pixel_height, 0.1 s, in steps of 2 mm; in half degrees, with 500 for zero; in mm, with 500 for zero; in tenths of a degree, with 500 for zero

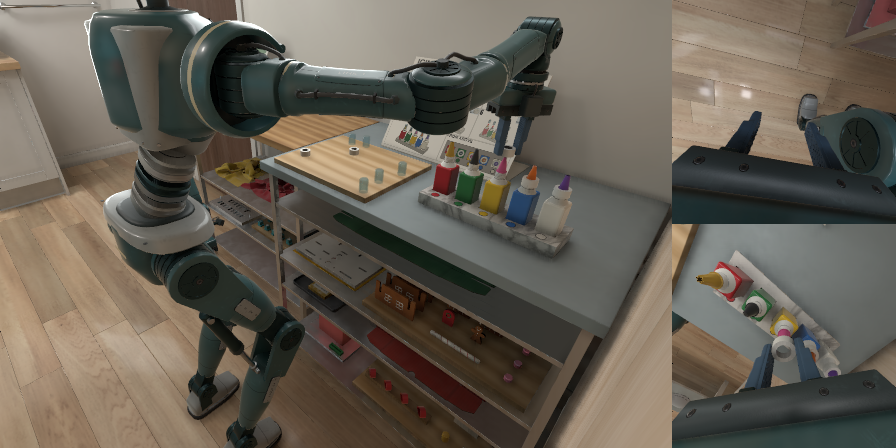R 360 277 748, -1 100 -1, 99 1 14, 29. L -450 847 1082, -1 100 -1, 71 0 -71, 61. Base. Camera 1309, 1 53 85, 100 -1 0

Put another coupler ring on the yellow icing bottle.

R506149514500500500494 L207262231
